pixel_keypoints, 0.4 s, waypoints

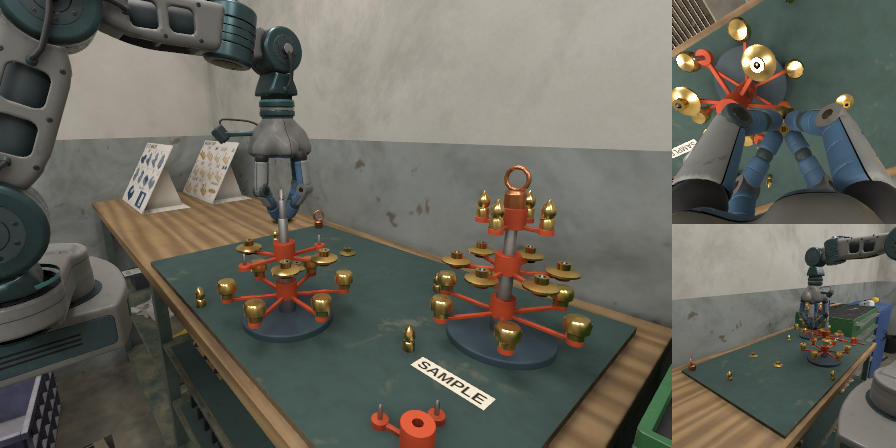R -98 -28 664, 1 96 27, 53 -24 82, 11, tips 0 -15 157, 15 0 157, 0 15 157, -15 0 157. Base. Camera 339, -1 -96 -26

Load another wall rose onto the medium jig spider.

R442382504442482511449479497t500507497i489500495m500488494r511500495 B500500500
